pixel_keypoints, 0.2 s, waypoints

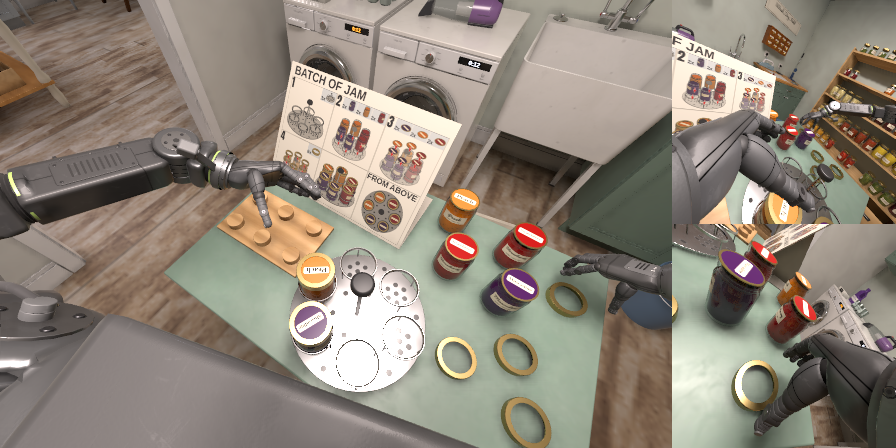R 501 128 565, 0 57 82, -53 -70 48, 81, tips 12 -10 103, 18 86 105, 4 88 105, -11 88 102, -24 86 87. L -71 -30 469, 62 78 -12, -76 54 -37, 81, tips 13 11 103, 18 -85 105, 3 -89 106, -11 -90 103, -23 -85 87. Base. Camera 600, 0 -57 -82

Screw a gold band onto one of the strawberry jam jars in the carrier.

R787564537760632534717576527t500500500i500501500m500499500r500500500l500500500 L414390500431496500480449500t500500500i500496499m500500500r500500500l499497498 B500500500
